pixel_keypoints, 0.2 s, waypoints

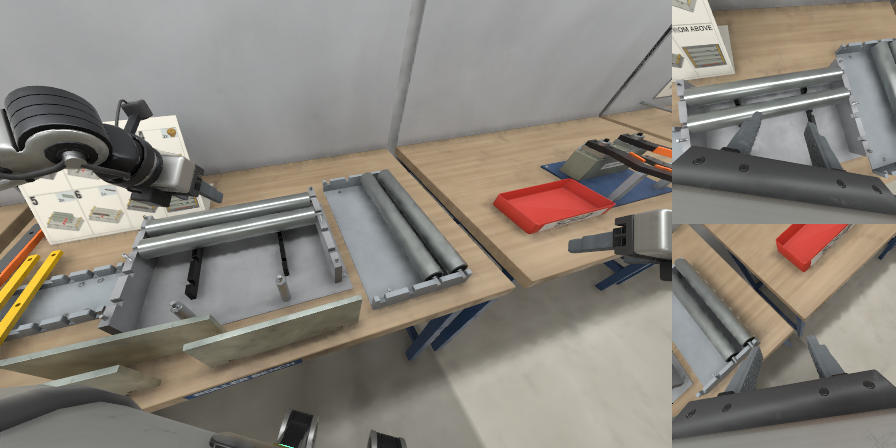R 406 41 336, 15 21 97, 96 19 -19, 62. L -263 -56 431, 7 19 98, 99 9 -9, 60. Base. Head 11 46. Camera 502, 0 -70 -72

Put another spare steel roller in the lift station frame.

R875522502 L306417500 B500500552
